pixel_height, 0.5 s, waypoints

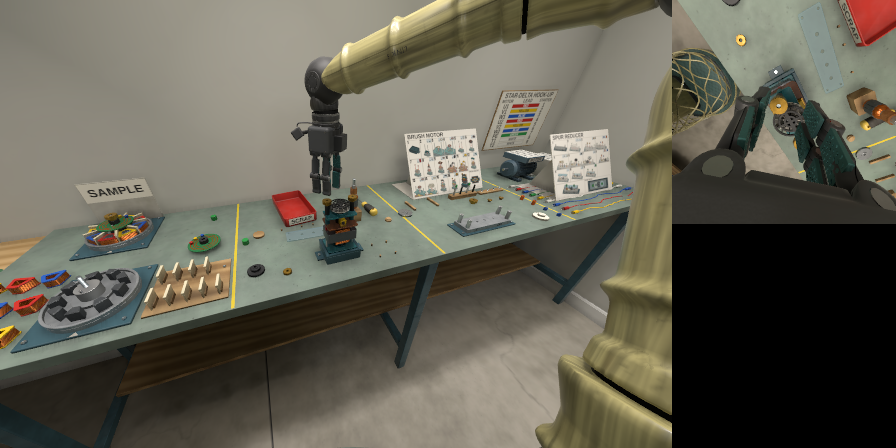R -25 237 561, -1 100 0, 44 0 90, 42. Base. Head -15 33. Camera 477, 0 54 84, 100 0 0

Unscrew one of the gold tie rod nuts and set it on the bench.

R326197202500501500500 B500500500 E499500
